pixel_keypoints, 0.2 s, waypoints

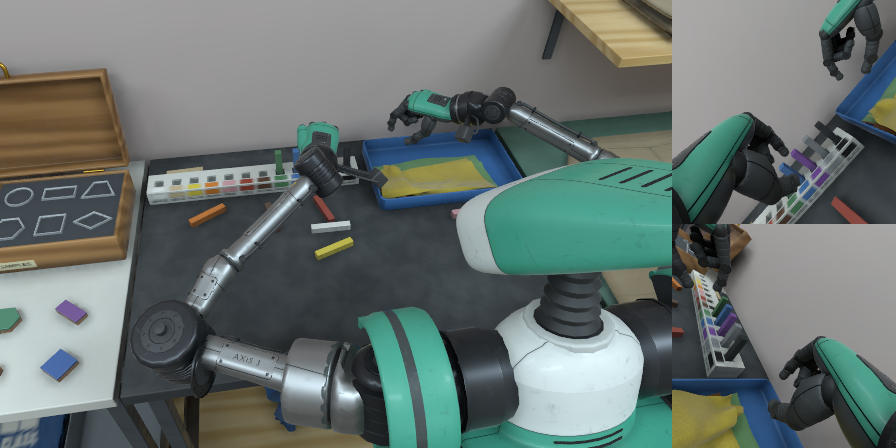R 140 -197 1156, -42 44 79, -77 -64 -5, 17, tips 15 24 124, 15 69 126, 6 43 74, -10 40 66, -21 39 59. L -29 -131 1060, -15 24 96, -13 96 -26, 14, tips 15 -26 124, 15 -67 126, 7 -43 74, -10 -41 66, -22 -39 59. Base. Camera 1593, 1 -70 -72

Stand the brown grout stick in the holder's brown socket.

R594311500t501501499i500500500m500500500r501500500l500500500 L488362496481412496482393495t500499500i500500500m500500500r500500500l500500500 B500500500
